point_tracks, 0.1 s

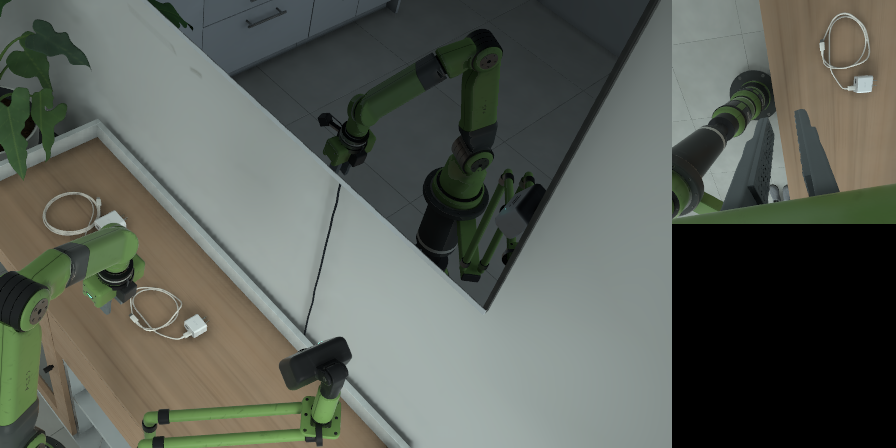R -437 159 1587, -26 53 81, 64 -53 56, 23. Camera 1637, 16 -62 -77
0: (113.4, 274.7, 1.491)
1: (102.2, 311.1, 1.575)
2: (119.8, 298.0, 1.599)

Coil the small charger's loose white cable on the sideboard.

done
